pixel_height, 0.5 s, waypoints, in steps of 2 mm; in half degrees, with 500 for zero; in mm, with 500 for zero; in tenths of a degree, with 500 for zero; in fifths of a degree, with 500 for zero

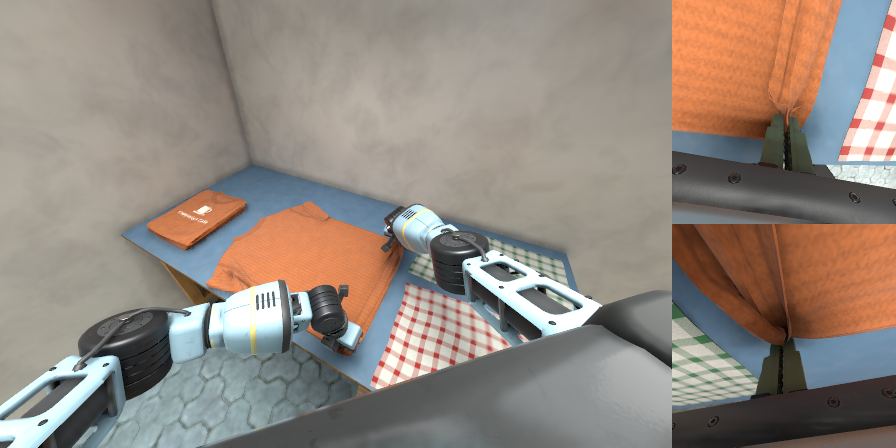R 264 632 642, 30 86 41, -84 5 53, 2. L 26 630 253, 24 97 6, 84 -17 -52, 4. Base. Head -14 40. Camera 1453, 0 64 76, 100 0 0

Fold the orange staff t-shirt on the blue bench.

R403242409502500506498 L348345411505501507503
